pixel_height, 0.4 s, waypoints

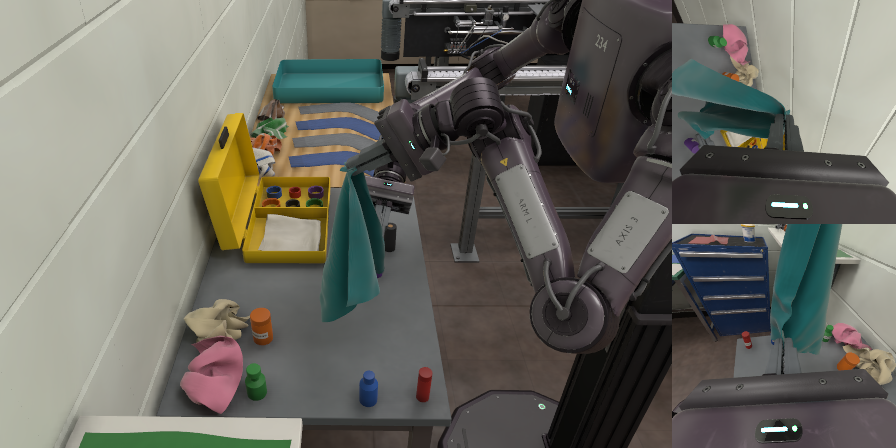R 74 654 865, -22 42 -88, -97 -14 18, 2. L 25 431 756, -81 55 20, -53 -84 12, 3. Base. Camera 905, -1 59 81, 100 2 0

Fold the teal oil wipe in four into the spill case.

R380221263522506507499 L363177459499496493499 B500500500
